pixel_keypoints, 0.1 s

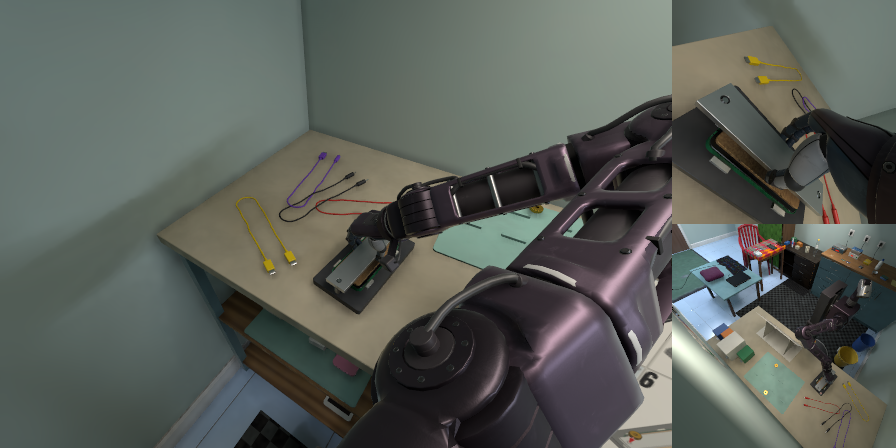R 63 54 615, 11 60 79, -77 -45 45, 38, tips 11 13 104, 19 64 105, 5 64 105, -9 36 47, -18 35 42. Base. Head -53 44. Camera 1364, 0 -72 -70

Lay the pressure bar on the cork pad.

R527486508538548512520533502t504531491i499484496m500484495r500499500l500500500 B500500500
